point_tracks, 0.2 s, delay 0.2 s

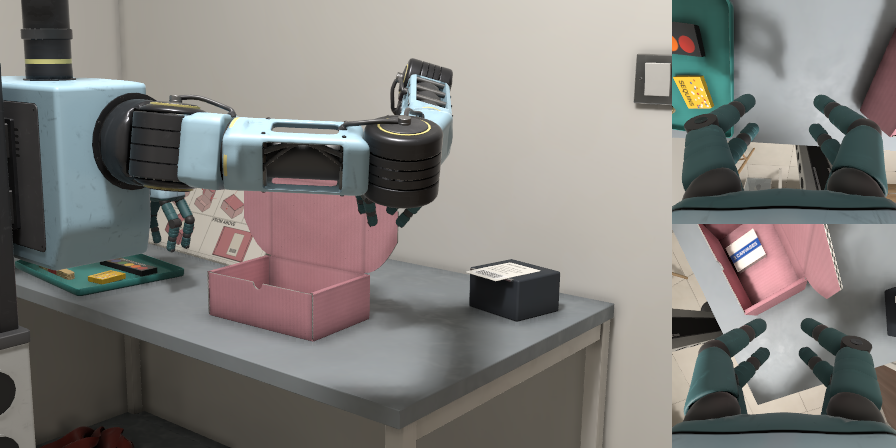R 74 -18 1451, -26 84 47, 89 2 45, 35, tips 19 -26 131, 19 25 131, -19 25 131, -19 -25 131. L -327 31 1736, 1 98 20, 81 11 -58, 60, tips 19 38 131, 19 -38 131, -19 -38 131, -19 38 131. Base. Camera 485, 0 -98 -20
0: (404.2, 144.5, 1.394)
1: (366.8, 210.9, 1.439)
2: (396.9, 211.8, 1.463)
3: (0.019, -0.026, 0.131)
4: (0.019, 0.025, 0.131)
5: (-0.019, 0.025, 0.131)
6: (-0.019, -0.025, 0.131)
10: (159.8, 176.6, 1.712)
11: (177.5, 241.9, 1.713)
12: (148.2, 236.8, 1.759)
13: (0.019, 0.038, 0.131)
14: (0.019, -0.038, 0.131)
15: (-0.019, -0.038, 0.131)
16: (-0.019, 0.038, 0.131)
base: (0.000, 0.000, 0.000)

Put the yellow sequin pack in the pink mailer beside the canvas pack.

0: (404.1, 144.5, 1.394)
1: (366.7, 210.9, 1.439)
2: (397.0, 211.8, 1.463)
4: (0.019, 0.026, 0.131)
5: (-0.019, 0.025, 0.132)
6: (-0.019, -0.025, 0.132)
10: (112.4, 183.3, 1.791)
11: (129.3, 245.8, 1.793)
12: (101.5, 240.4, 1.839)
13: (0.019, 0.039, 0.131)
15: (-0.019, -0.039, 0.131)
16: (-0.019, 0.039, 0.131)
